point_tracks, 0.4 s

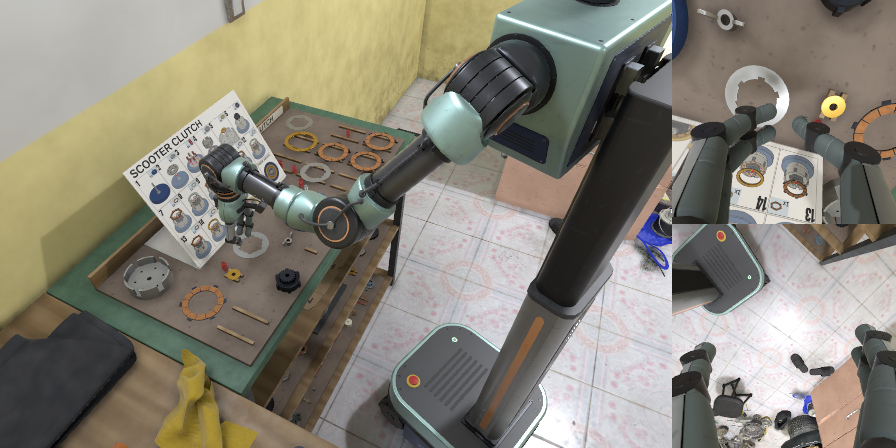R 453 -249 1339, 1 70 71, -23 -69 68, 126, tips 0 -75 146, 12 74 147, -12 74 147. L -238 29 1161, 3 66 75, -25 73 -64, 14, tips 0 16 145, 12 -15 147, -12 -15 147. Base. Camera 940, -1 -70 -71
0: (501.7, 99.9, 1.254)
1: (503.7, 151.6, 1.289)
2: (480.2, 123.1, 1.389)
3: (0.000, -0.075, 0.146)
4: (0.012, 0.074, 0.147)
5: (-0.012, 0.074, 0.147)
10: (230.7, 201.2, 1.071)
11: (237.5, 239.7, 1.150)
12: (242.7, 229.5, 1.172)
13: (0.000, 0.016, 0.145)
14: (0.012, -0.015, 0.147)
15: (-0.012, -0.015, 0.147)
base: (0.000, 0.000, 0.000)

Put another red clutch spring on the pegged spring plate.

0: (501.6, 99.9, 1.254)
1: (503.7, 151.6, 1.289)
2: (480.2, 123.1, 1.389)
10: (210.0, 221.8, 1.062)
11: (217.7, 259.3, 1.141)
12: (224.3, 248.7, 1.163)
13: (0.000, 0.017, 0.145)
14: (0.012, -0.016, 0.147)
15: (-0.012, -0.016, 0.147)
